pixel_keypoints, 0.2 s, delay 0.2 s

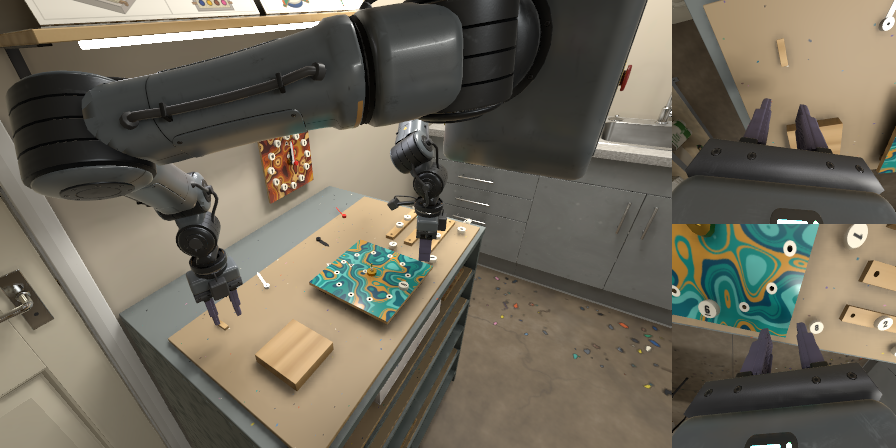R 237 74 893, 7 85 52, 24 -52 82, 36. L -240 194 731, 7 85 52, 85 -32 42, 36. Base. Camera 633, -7 -85 -52

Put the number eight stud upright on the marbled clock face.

R600476556596539554596523551 L376567500 B500500500
